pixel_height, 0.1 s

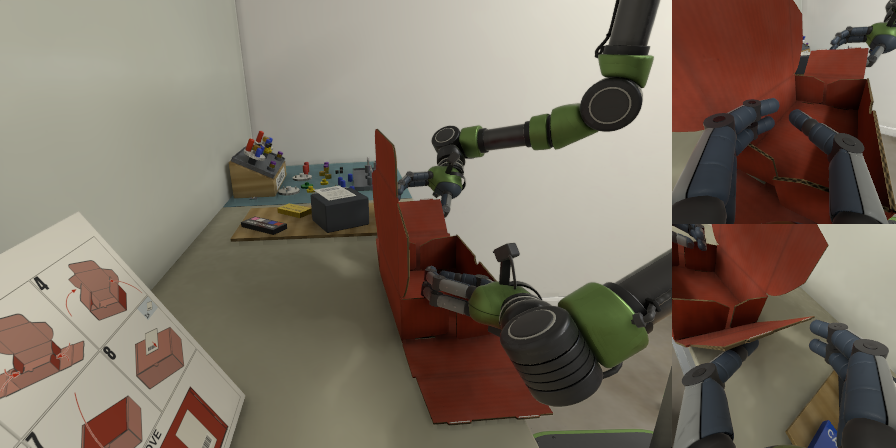R 151 293 877, -75 23 -62, -63 -53 57, 56, tips 0 -37 145, 12 36 147, -12 36 147. L 143 316 576, -52 8 85, 84 18 50, 13, tips 0 14 144, 12 -14 146, -12 -17 146. Base. Camera 399, -2 35 94, 100 6 0

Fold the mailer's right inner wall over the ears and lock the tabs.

R409197131498501488501t500500500i500500500m500500500 L440280078502500503495t500498499i500501499m500503499 B500500500
